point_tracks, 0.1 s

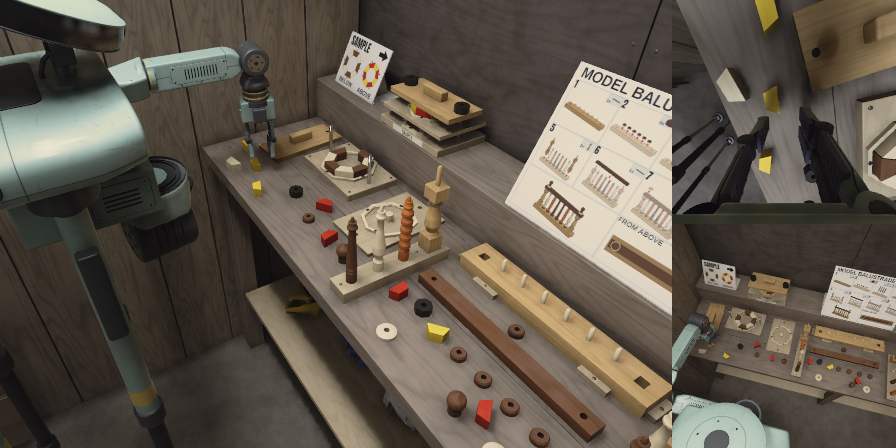R -198 -198 1396, 1 79 61, 96 -18 22, 38. Base. Camera 763, 0 -79 -61
0: (256.0, 106.7, 1.322)
1: (249.6, 150.1, 1.389)
2: (271.2, 146.8, 1.402)
base: (0.000, 0.000, 0.000)

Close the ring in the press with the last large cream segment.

0: (237.3, 106.1, 1.332)
1: (232.5, 150.5, 1.394)
2: (252.7, 144.8, 1.417)
